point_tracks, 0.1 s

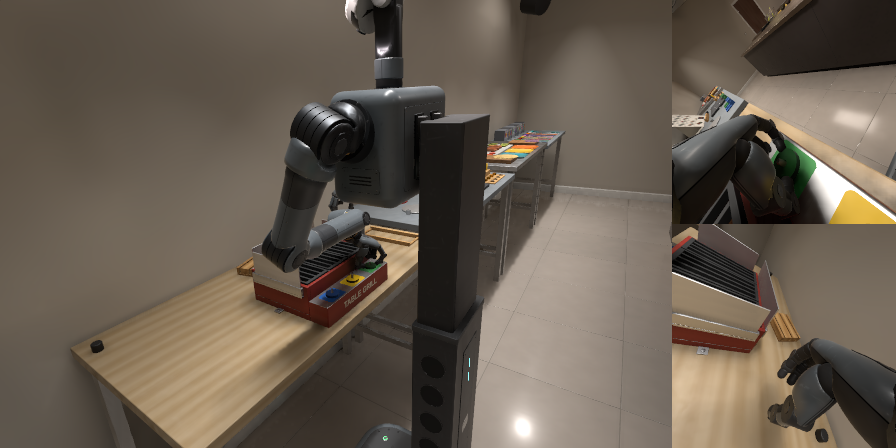R 32 -52 1601, 6 94 33, -95 16 -28, 39, tips 16 19 124, 26 74 125, 6 75 125, -13 40 67. L 118 148 1314, 2 91 42, -85 24 -47, 21, tips 17 -20 108, 26 -71 109, 6 -45 65, -13 -42 58. Base. Camera 656, -6 -94 -33
0: (341.0, 183.6, 1.562)
1: (349.0, 209.9, 1.610)
2: (336.0, 212.0, 1.593)
3: (0.016, 0.019, 0.124)
4: (0.026, 0.074, 0.125)
5: (0.006, 0.075, 0.125)
6: (-0.013, 0.040, 0.067)
10: (369.1, 234.5, 1.264)
11: (363.7, 266.7, 1.304)
12: (373.2, 263.4, 1.324)
13: (0.017, -0.020, 0.108)
14: (0.026, -0.071, 0.109)
15: (0.006, -0.045, 0.065)
16: (-0.013, -0.042, 0.058)
base: (0.000, 0.000, 0.000)

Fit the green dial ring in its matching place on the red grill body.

0: (341.0, 183.6, 1.562)
1: (349.1, 209.9, 1.610)
2: (336.0, 212.0, 1.593)
10: (369.1, 234.8, 1.264)
11: (365.5, 266.4, 1.308)
12: (371.5, 264.2, 1.321)
13: (0.018, -0.024, 0.107)
14: (0.026, -0.067, 0.108)
16: (-0.013, -0.042, 0.059)
